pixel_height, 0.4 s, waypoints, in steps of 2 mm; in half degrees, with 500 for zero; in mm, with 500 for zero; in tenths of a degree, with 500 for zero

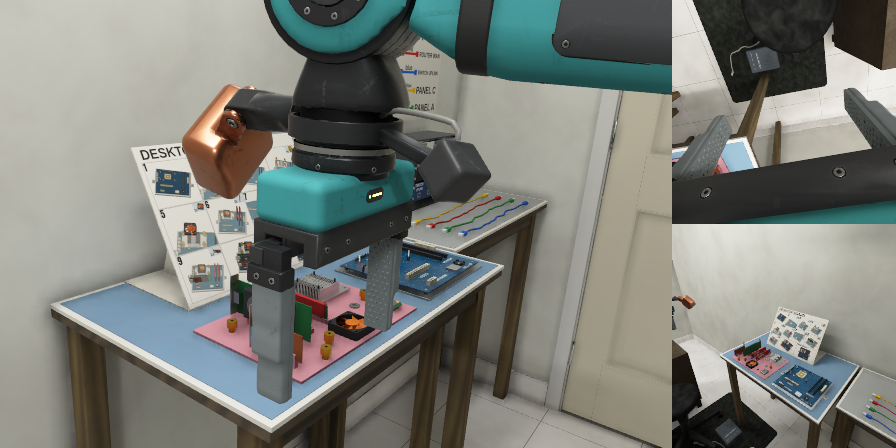R 8 181 341, 0 100 0, -57 0 -82, 110. Base. Camera 1225, 2 28 96, 100 -6 0

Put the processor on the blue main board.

R332339522500500500500 B543442500
